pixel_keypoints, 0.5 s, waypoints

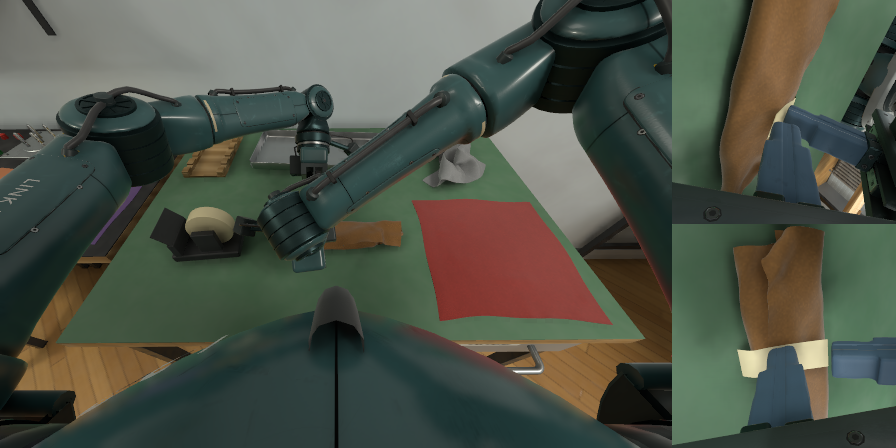R -45 28 470, 0 12 99, -13 -98 12, 0. L -44 -18 479, 0 100 9, 11 9 -99, 0. Base. Head 0 50. Camera 1228, 0 -64 -77

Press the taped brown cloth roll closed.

R468512505 L477396505477488498477487510 B500500500 E501500
